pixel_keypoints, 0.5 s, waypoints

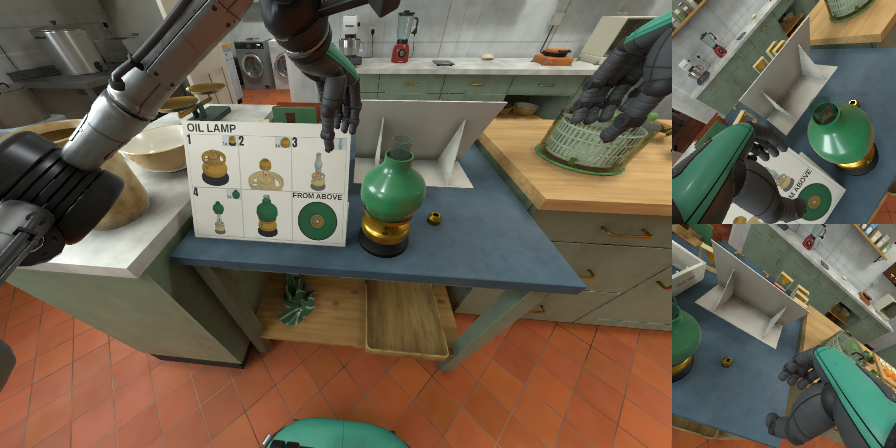R 344 -133 292, 0 71 70, 22 -68 70, 45, tips 15 19 124, 21 78 126, 4 80 125, -12 81 122, -27 83 109. L 7 -155 388, 1 72 69, -46 62 -64, 64, tips 15 -9 125, 21 -87 126, 4 -88 125, -12 -89 122, -28 -91 109. Base. Head 5 37. Camera 461, -1 -72 -69

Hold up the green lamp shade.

R882143461802362461766331482t499494500i500502500m500500500r500500500l500500500 L586200506555349515581328496t500504500i500499500m500500500r500500500l500500500 B500500500
